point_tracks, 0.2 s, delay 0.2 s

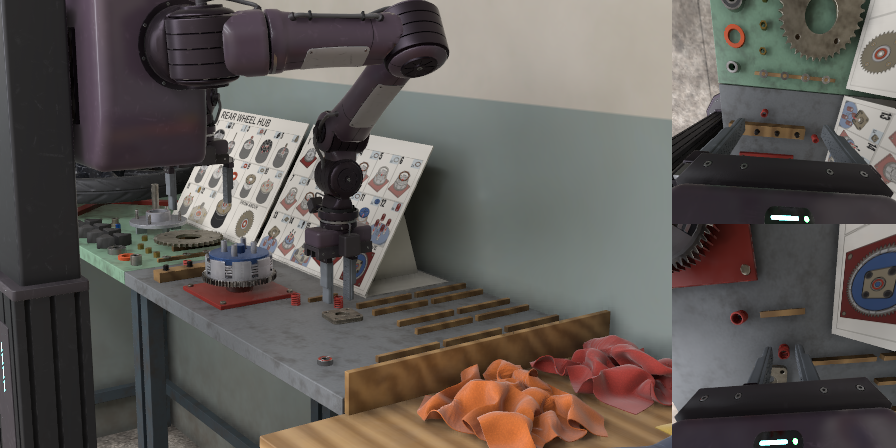R 4 122 1731, 0 98 21, 84 -12 54, 32. L -273 -48 2004, 1 98 21, 84 -12 54, 110. Base. Camera 508, 0 -98 -21
0: (337.4, 226.0, 1.705)
1: (324.8, 295.5, 1.717)
2: (349.6, 291.0, 1.745)
10: (197.4, 140.1, 1.979)
11: (228.3, 195.8, 2.039)
12: (169.8, 202.8, 1.970)
base: (0.000, 0.000, 0.000)

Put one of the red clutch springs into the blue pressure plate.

0: (337.1, 226.5, 1.705)
1: (326.5, 295.7, 1.718)
2: (347.4, 291.8, 1.742)
10: (197.6, 140.1, 1.979)
11: (228.4, 195.9, 2.039)
12: (169.9, 202.8, 1.969)
